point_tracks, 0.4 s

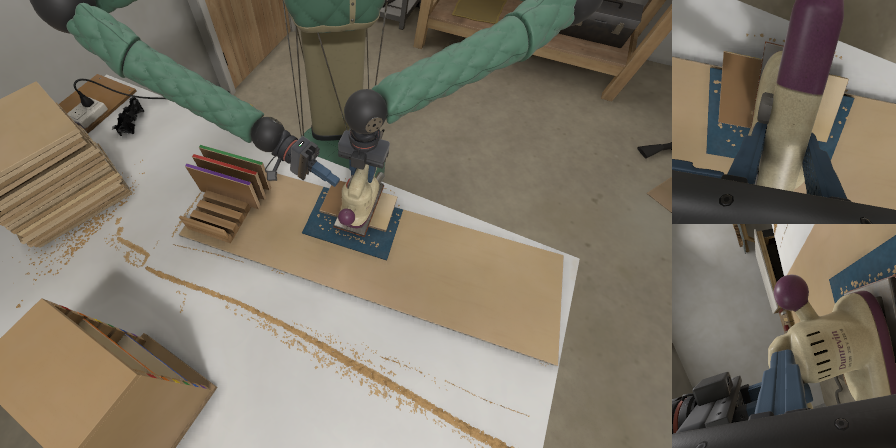R -6 -110 863, 81 58 -10, -16 37 91, 0. L 68 -127 885, 4 50 87, 93 30 -21, 34. Base. Camera 1669, -3 -49 -87
0: (294.7, 152.8, 0.874)
1: (333.4, 177.4, 0.854)
2: (332.2, 181.3, 0.872)
10: (363.0, 141.1, 0.781)
11: (371.4, 176.7, 0.879)
12: (351.5, 171.0, 0.891)
base: (0.000, 0.000, 0.000)

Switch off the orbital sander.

0: (291.6, 151.9, 0.876)
1: (330.1, 176.6, 0.856)
2: (329.0, 180.4, 0.874)
10: (359.1, 141.7, 0.788)
11: (365.9, 176.0, 0.888)
12: (349.8, 171.3, 0.897)
